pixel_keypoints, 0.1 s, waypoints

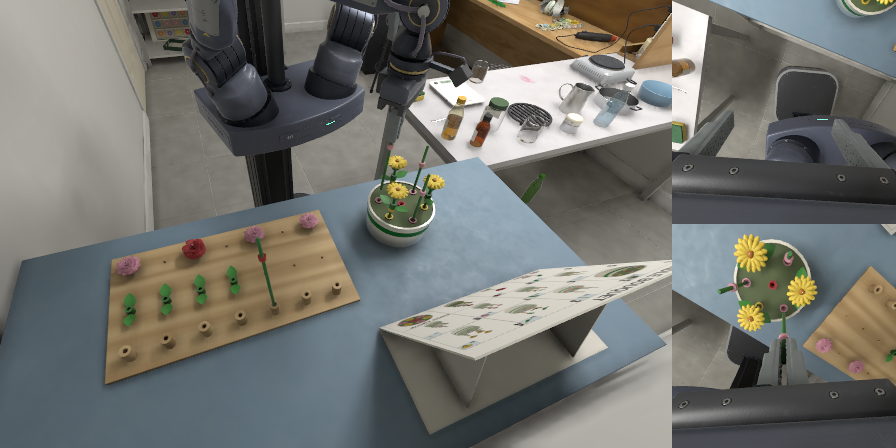R 111 -176 636, -6 64 77, -48 65 -58, 5. L 176 -456 763, -6 64 77, -81 42 -41, 110. Camera 632, 6 -64 -76

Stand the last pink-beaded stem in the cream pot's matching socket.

R566300543555381533551388539 L587126500553216500593202500
